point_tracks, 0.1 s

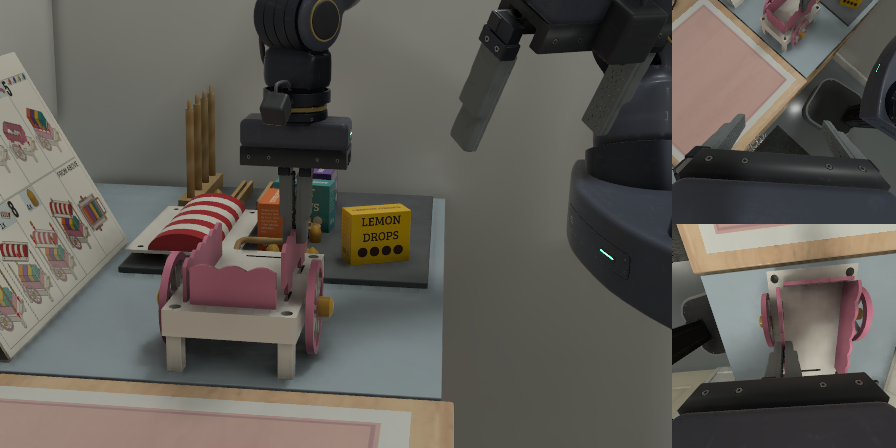R -43 7 1126, -2 96 27, -99 -5 11, 3. L 138 -70 727, -26 74 62, 85 -13 52, 110. Base. Camera 444, 2 -96 -28
0: (295.7, 117.7, 1.094)
1: (305.0, 229.9, 1.125)
2: (283.8, 228.8, 1.127)
10: (611.0, -34.9, 0.652)
11: (604.3, 113.1, 0.760)
12: (462.1, 128.5, 0.693)
base: (0.000, 0.000, 0.000)

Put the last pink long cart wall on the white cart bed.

0: (295.9, 120.4, 1.095)
1: (303.9, 232.4, 1.126)
2: (285.3, 231.4, 1.128)
10: (611.1, -35.0, 0.652)
11: (604.4, 113.2, 0.760)
12: (462.2, 128.5, 0.693)
